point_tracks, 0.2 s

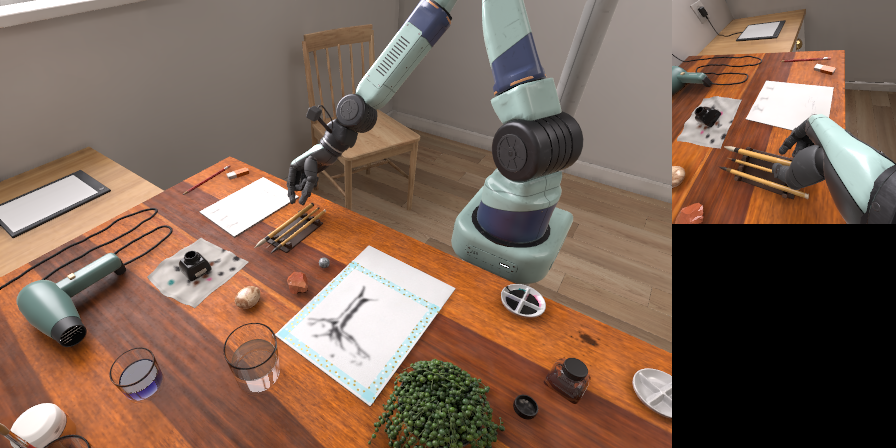R -90 -60 913, -21 98 -6, -74 -12 66, 7, tips 15 31 125, 16 62 125, 6 43 74, -10 40 66, -22 39 60. Camera 601, -3 -77 -64
0: (307.8, 148.7, 0.920)
1: (300.7, 198.0, 0.904)
2: (293.1, 197.1, 0.922)
3: (0.015, 0.031, 0.125)
4: (0.016, 0.062, 0.125)
5: (0.006, 0.043, 0.074)
6: (-0.010, 0.040, 0.066)
7: (-0.022, 0.039, 0.060)

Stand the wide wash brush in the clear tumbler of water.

0: (307.1, 154.0, 0.925)
1: (300.1, 203.2, 0.909)
2: (292.3, 202.2, 0.927)
4: (0.015, 0.063, 0.125)
7: (-0.021, 0.039, 0.059)
